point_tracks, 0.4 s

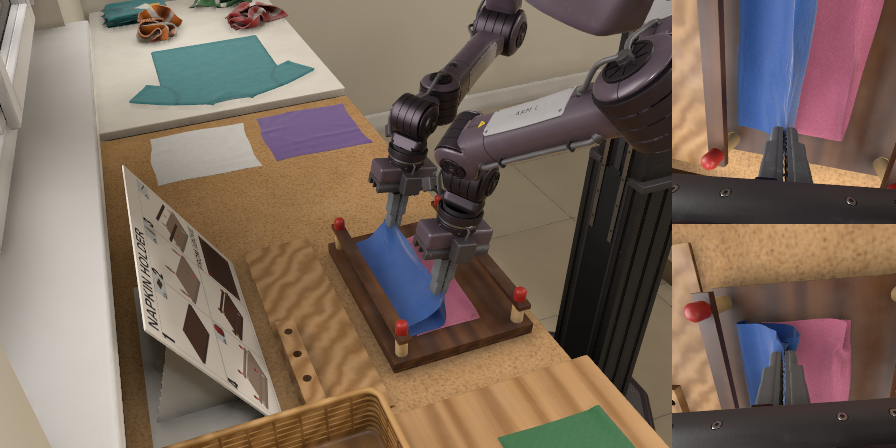R 108 -8 1233, -13 84 52, 94 -7 34, 2. L 169 101 1076, -13 83 54, 94 -6 33, 2. Base. Camera 814, -5 -81 -58
0: (404.3, 161.5, 1.170)
1: (387.2, 219.0, 1.229)
2: (397.9, 218.2, 1.237)
10: (455.5, 223.5, 1.011)
11: (444.3, 284.0, 1.080)
12: (432.4, 285.3, 1.072)
base: (0.000, 0.000, 0.000)

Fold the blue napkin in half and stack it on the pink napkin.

0: (429.8, 171.5, 1.200)
1: (405.8, 226.9, 1.253)
2: (417.4, 227.1, 1.263)
10: (484.2, 233.6, 1.041)
11: (464.7, 292.7, 1.105)
12: (454.5, 292.9, 1.097)
